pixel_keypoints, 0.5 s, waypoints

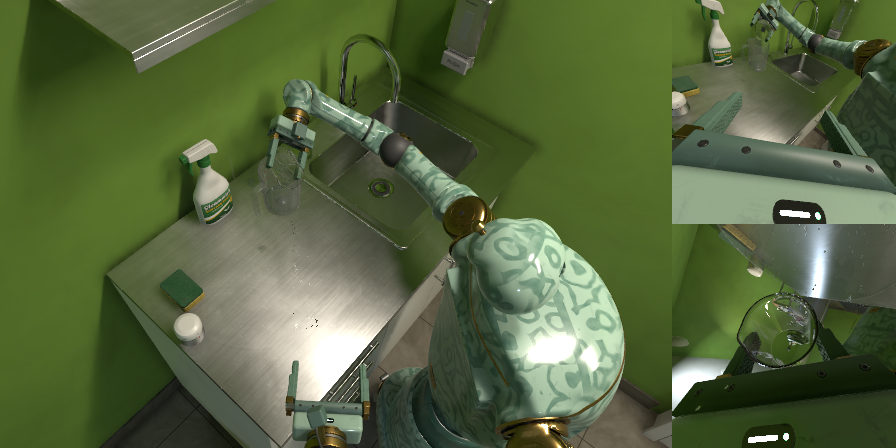R -129 -137 1181, -18 95 -25, 78 30 55, 72. L -13 265 856, 2 -63 78, 100 7 3, 110. Camera 1999, 5 -58 -81

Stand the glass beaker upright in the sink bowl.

R460352470437418493462428498 L490814499
